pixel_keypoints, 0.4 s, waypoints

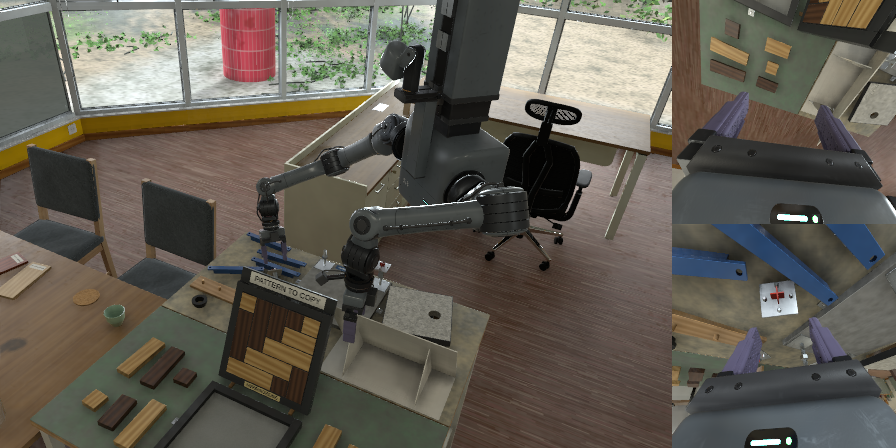R -241 138 2153, 10 98 18, 94 -15 31, 67. L 46 245 1344, -5 83 55, 28 -52 81, 94. Base. Camera 1413, 5 -83 -55

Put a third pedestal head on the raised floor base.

R436525515428571515449567512 L521590499523624499511669499 B500500500
